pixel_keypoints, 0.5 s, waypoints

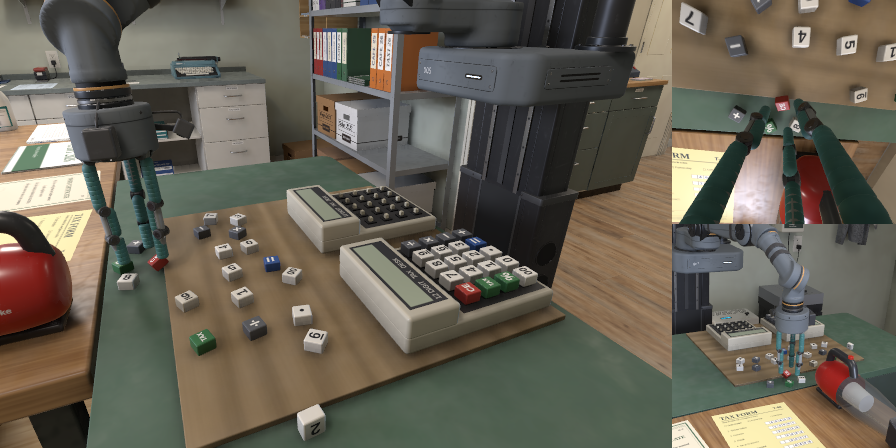R -279 33 595, 6 92 38, 96 6 -28, 44. Camera 328, 0 -90 -43

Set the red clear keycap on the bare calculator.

R292428510294542510330548510
